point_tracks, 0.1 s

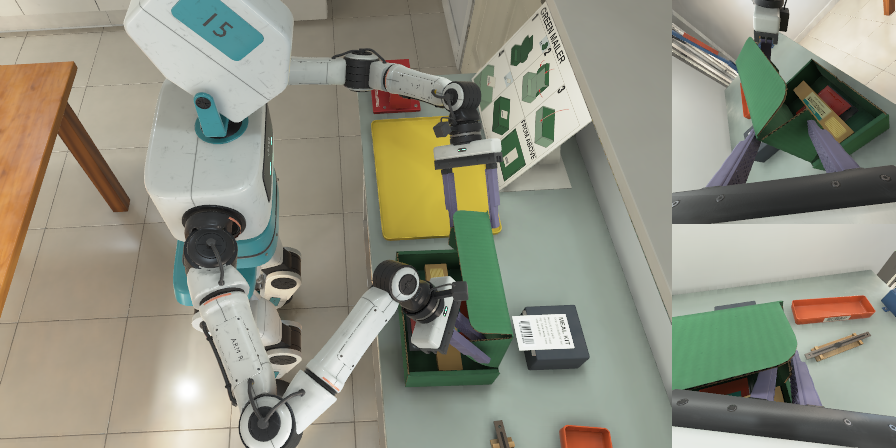R 277 238 1011, 69 56 46, -36 81 -46, 17. L 285 -2 1110, 12 99 7, -80 5 59, 75. Base. Camera 1179, -4 -53 -85
0: (444.3, 319.2, 0.956)
1: (484.4, 340.7, 1.019)
2: (479.8, 358.9, 1.002)
10: (467.3, 164.1, 1.101)
11: (451.7, 223.3, 1.138)
12: (495.7, 220.9, 1.082)
base: (0.000, 0.000, 0.000)

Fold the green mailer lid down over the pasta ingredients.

0: (437.5, 320.9, 0.959)
1: (479.6, 338.1, 1.025)
2: (475.8, 358.7, 1.005)
10: (464.2, 164.8, 1.103)
11: (449.4, 223.9, 1.141)
12: (492.6, 221.4, 1.083)
